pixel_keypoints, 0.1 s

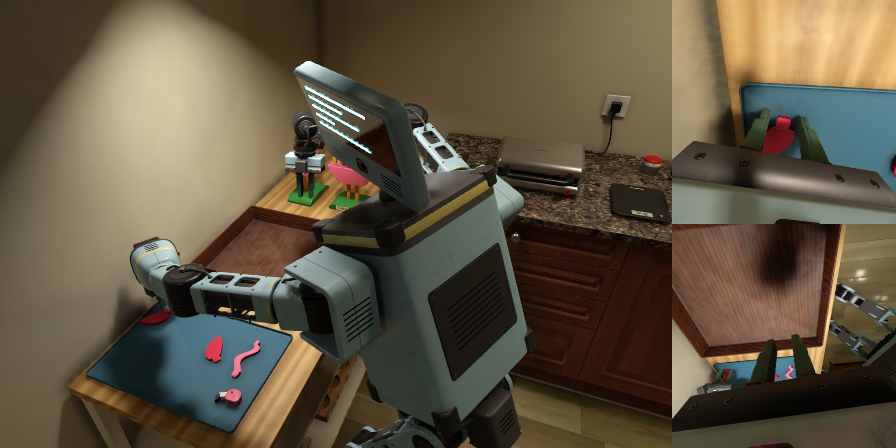R -92 -94 1430, -1 91 41, 97 11 -23, 22. L -506 247 1413, 4 82 57, 84 28 -46, 38. Base. Camera 1010, -3 -83 -56

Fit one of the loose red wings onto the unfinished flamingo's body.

R468396500 L323579503339628503326617503 B500500500
